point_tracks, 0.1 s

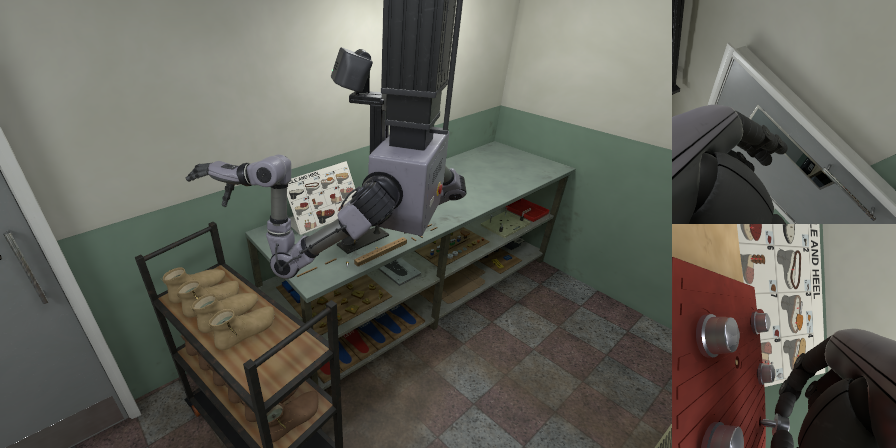R 197 -130 2108, 29 15 94, -84 -43 33, 3, tips 15 31 108, 22 55 110, 5 44 65, -12 42 58, -28 39 52. L -377 -103 1226, -63 61 49, 72 69 7, 96, tips 15 12 123, 26 -105 124, 5 -106 125, -16 -106 122, -40 -102 103. Base. Camera 1232, -3 -84 -54
0: (368.1, 192.9, 1.995)
1: (375.1, 198.8, 2.104)
2: (371.2, 197.0, 2.112)
3: (0.015, 0.031, 0.108)
4: (0.022, 0.055, 0.110)
5: (0.005, 0.044, 0.065)
6: (-0.012, 0.042, 0.058)
7: (-0.028, 0.039, 0.052)
10: (229.5, 161.2, 1.167)
11: (223.7, 201.9, 1.230)
12: (195.0, 175.0, 1.222)
13: (0.015, 0.012, 0.123)
14: (0.026, -0.105, 0.124)
15: (0.005, -0.106, 0.125)
16: (-0.016, -0.106, 0.122)
17: (-0.040, -0.102, 0.103)
base: (0.000, 0.000, 0.000)

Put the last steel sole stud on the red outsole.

0: (368.1, 193.2, 1.996)
1: (374.9, 199.1, 2.106)
2: (371.4, 197.4, 2.112)
3: (0.016, 0.036, 0.106)
4: (0.022, 0.051, 0.108)
6: (-0.011, 0.041, 0.058)
7: (-0.027, 0.039, 0.052)
